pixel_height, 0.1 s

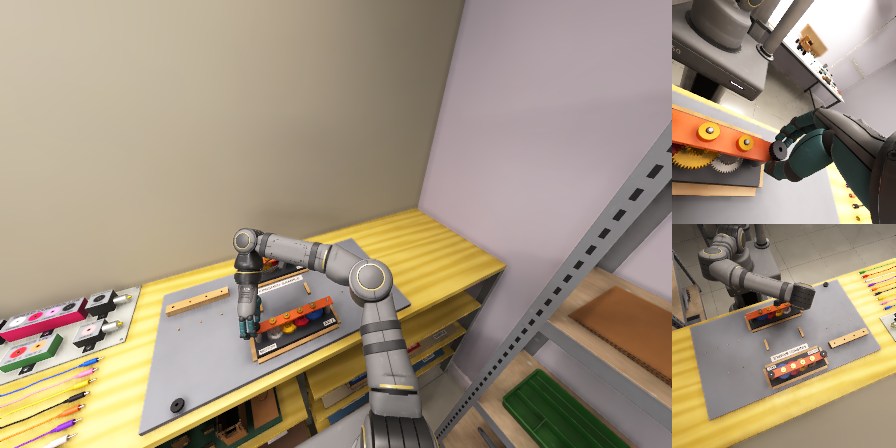R -206 531 332, 0 100 -5, -2 -5 -100, 29, tips 13 18 105, 20 60 105, 5 61 105. Base. Camera 624, 0 55 83, 100 0 0

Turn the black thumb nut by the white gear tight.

R254325094500486499499t500500500m500500500 B500500500
